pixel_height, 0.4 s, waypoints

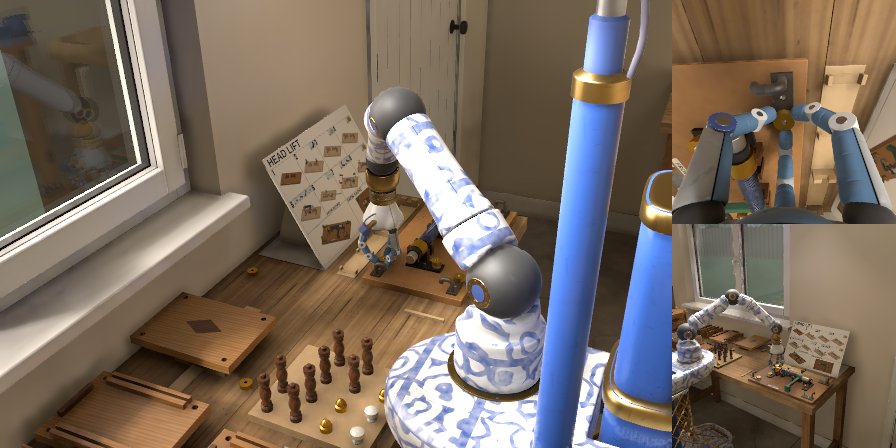R 72 851 1406, 0 100 0, -50 0 87, 23, tips 0 -19 145, 18 8 145, -17 12 146. Base. Camera 893, -2 47 88, 100 5 0

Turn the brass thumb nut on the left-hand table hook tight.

R383257041500441500485t500507498i490496496m510492496 B500500500
